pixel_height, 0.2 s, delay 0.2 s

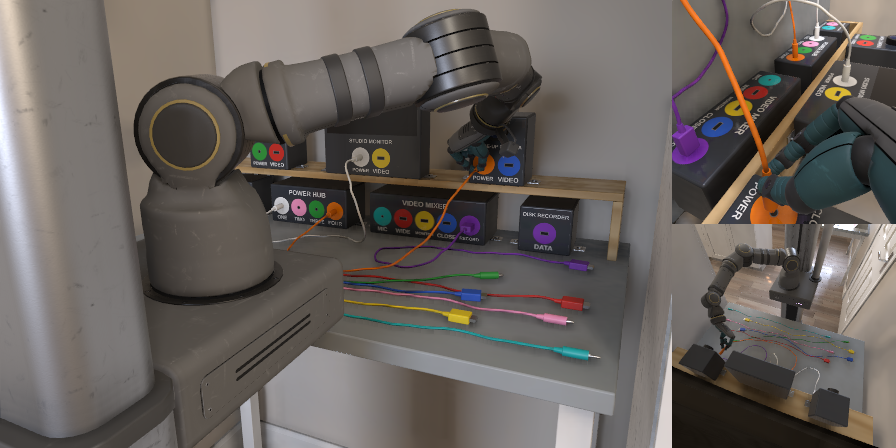R 248 194 1023, 42 71 57, -86 11 50, 0, tips 13 31 104, 14 46 106, 6 37 57. Base. Camera 363, -1 28 96, 100 3 0

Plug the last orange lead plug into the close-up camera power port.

R475164171495493503500t500505498i500495498m500500500 B500500500
